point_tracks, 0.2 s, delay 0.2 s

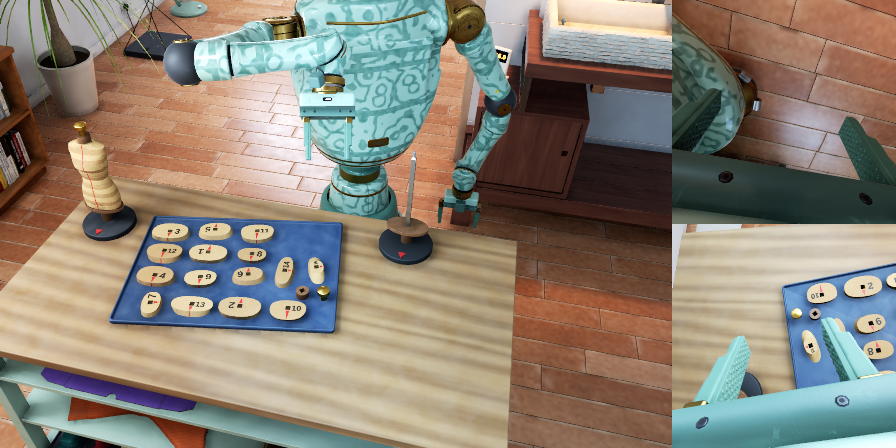R -17 -141 1265, 0 100 1, -100 0 2, 67. L 421 -9 2168, 0 76 65, 98 14 -16, 110. Base. Camera 1862, 0 -76 -65
0: (326.8, 93.8, 1.264)
1: (348.2, 153.2, 1.264)
2: (305.2, 153.2, 1.266)
10: (460.8, 193.2, 2.090)
11: (475.2, 223.1, 2.157)
12: (437.5, 217.9, 2.178)
base: (0.000, 0.000, 0.000)

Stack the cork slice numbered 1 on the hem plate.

0: (303.9, 97.5, 1.253)
1: (302.6, 160.6, 1.246)
2: (267.0, 148.0, 1.280)
